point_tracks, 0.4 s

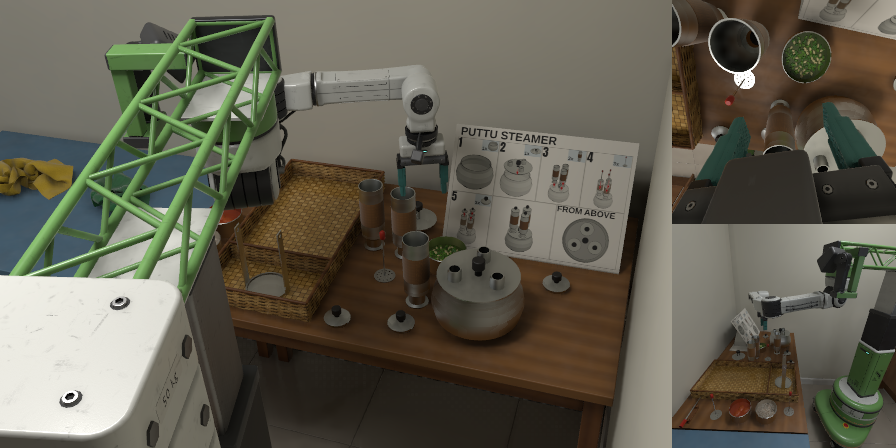R 193 -81 1800, 9 81 58, 100 -7 -5, 79. Base. Camera 1249, -8 -81 -59
0: (420.8, 139.3, 1.730)
1: (399.7, 187.9, 1.802)
2: (444.6, 184.6, 1.797)
base: (0.000, 0.000, 0.000)

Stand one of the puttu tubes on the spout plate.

0: (400.7, 127.1, 1.790)
1: (381.3, 176.1, 1.857)
2: (423.9, 169.7, 1.863)
